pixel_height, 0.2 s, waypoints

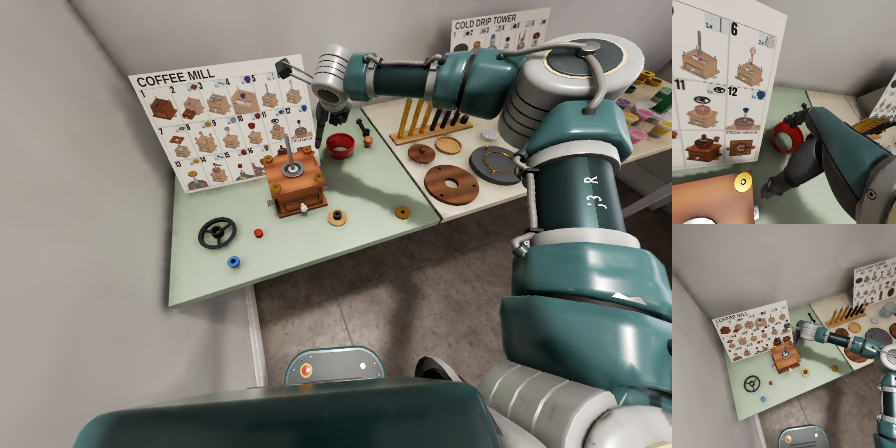R -35 383 556, -21 98 4, 22 0 97, 96, tips 15 -12 123, 24 106 124, 6 106 126, -10 41 66, -22 39 59. Base. Camera 522, 0 84 54, 100 0 0

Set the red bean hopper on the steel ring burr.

R339130089497524489500t500500500i499500500m500500500r500500500l501500499 B500500500
